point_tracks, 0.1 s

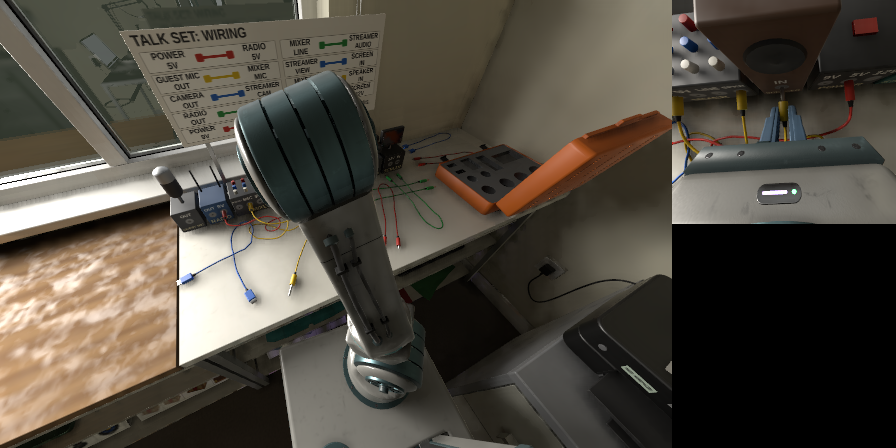R -118 -91 743, -21 21 95, 91 -31 27, 12. Base. Camera 548, 0 -66 -75
0: (301.7, 181.2, 0.628)
1: (294.7, 196.8, 0.738)
2: (303.9, 194.1, 0.747)
base: (0.000, 0.000, 0.000)

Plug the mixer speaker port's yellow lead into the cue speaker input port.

0: (301.1, 179.9, 0.632)
1: (296.0, 195.1, 0.744)
2: (301.7, 193.4, 0.749)
